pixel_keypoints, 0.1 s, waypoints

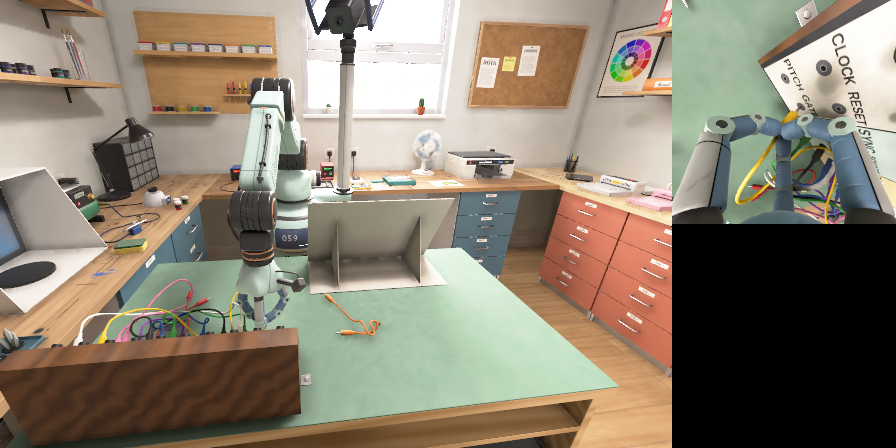R -154 211 644, -1 94 34, -79 20 -57, 2, tips 0 -11 132, 5 2 129, -10 5 132. Base. Camera 1339, 1 -93 -38

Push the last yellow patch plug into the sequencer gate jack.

R423573504431645499424650505t500505498i499500500m506497497 B500501500
